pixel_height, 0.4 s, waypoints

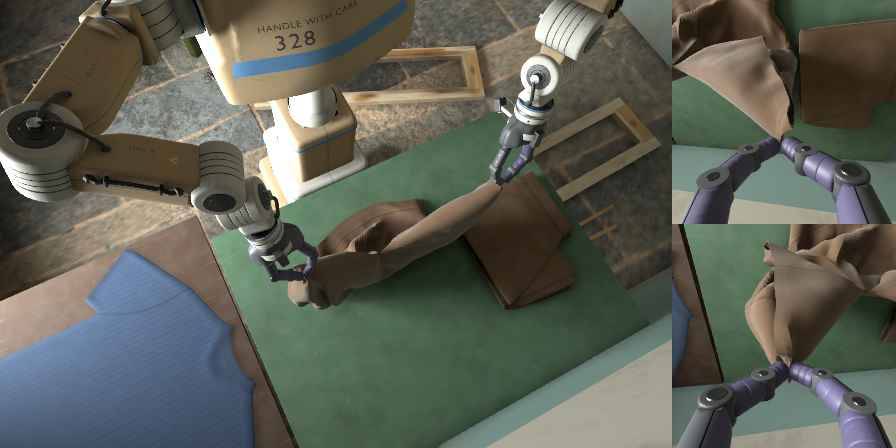R -57 827 188, 30 93 -23, 87 -17 46, 0, tips 0 -3 145, 0 12 146. L 349 827 387, -1 93 -38, 90 17 41, 0, tips 0 6 147, 0 -11 148. Base. Camera 1159, 1 94 33, 100 -1 0

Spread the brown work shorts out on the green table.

R300273333500500500500t500523485i500463477 L505176333500500500500t500486493i500523489 B500500500
